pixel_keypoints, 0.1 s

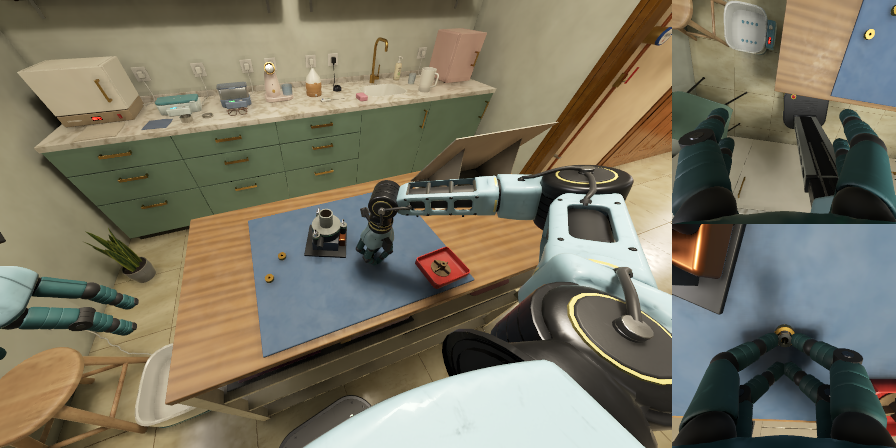R 110 96 665, 0 68 73, 92 -28 27, 11, tips 19 -13 130, 19 14 130, -19 6 130, -19 -6 130. L -330 138 266, 0 69 73, 88 -34 33, 112, tips 19 66 131, 19 -66 131, -19 -66 131, -19 66 131. Base. Head -28 47. Camera 585, 0 -69 -73

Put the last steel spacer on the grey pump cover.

R542497473533540478539537474t500505498i500493498m500493497r500507497 L114602499 B500500500 E501500
